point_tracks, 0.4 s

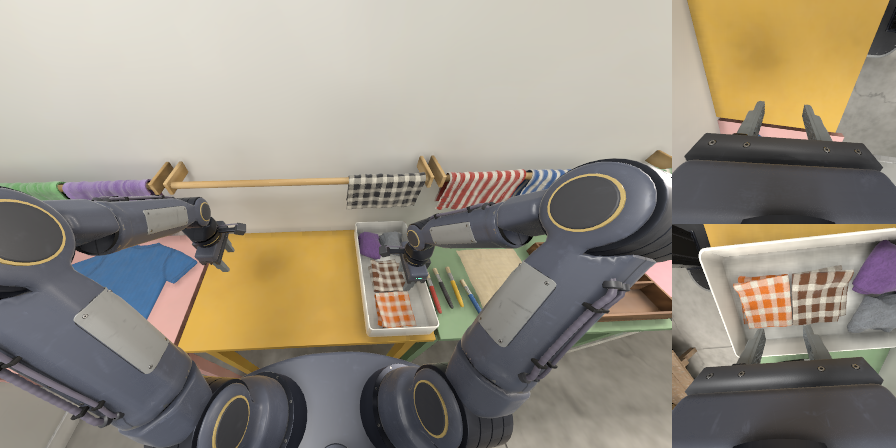R 214 169 702, 0 65 76, -5 -76 65, 54. L -328 105 677, -1 58 81, 4 81 -58, 55. Base. Head -3 49. Camera 802, 0 -66 -75
0: (413.6, 256.1, 0.611)
1: (406.4, 288.1, 0.678)
2: (400.5, 266.4, 0.727)
10: (208.4, 236.6, 0.579)
11: (223.4, 269.2, 0.655)
12: (229.3, 246.9, 0.698)
base: (0.000, 0.000, 0.000)
head: (-0.052, 0.849)

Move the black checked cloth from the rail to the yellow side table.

0: (422.5, 237.3, 0.578)
1: (413.5, 271.9, 0.648)
2: (407.3, 249.9, 0.694)
10: (229.8, 225.6, 0.547)
11: (243.6, 259.6, 0.628)
12: (248.0, 236.3, 0.668)
head: (-0.054, 0.849)
